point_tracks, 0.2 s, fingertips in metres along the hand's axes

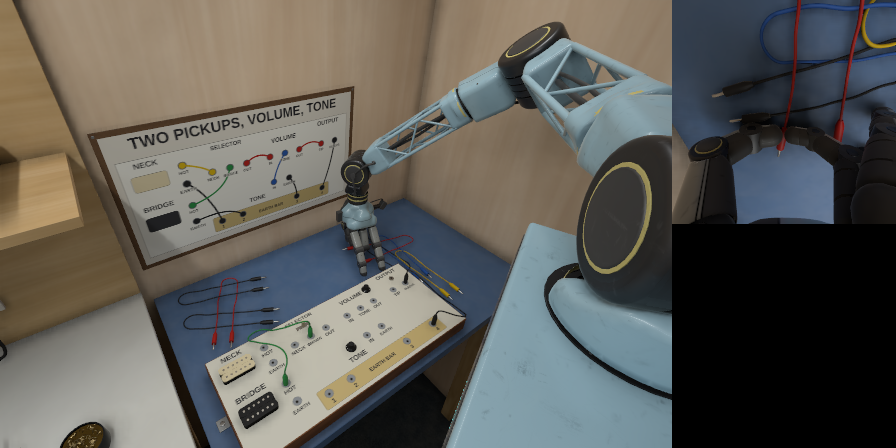R 60 76 1124, -1 82 57, 41 52 -75, 2, tips 0 -14 157, 30 116 165, 0 11 159, -30 114 165. Base. Camera 724, 2 -81 -59
0: (355.6, 215.4, 1.056)
1: (352.5, 245.2, 1.132)
2: (355.6, 249.1, 1.116)
3 thumb: (0.000, -0.014, 0.157)
4 index: (0.030, 0.116, 0.165)
5 middle: (0.000, 0.011, 0.159)
6 ring: (-0.030, 0.114, 0.165)
base: (0.000, 0.000, 0.000)

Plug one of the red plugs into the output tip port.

0: (356.2, 214.4, 1.053)
1: (352.8, 243.7, 1.130)
2: (355.6, 247.5, 1.116)
3 thumb: (0.000, 0.001, 0.147)
4 index: (0.030, 0.108, 0.171)
5 middle: (0.000, -0.015, 0.142)
6 ring: (-0.030, 0.106, 0.170)
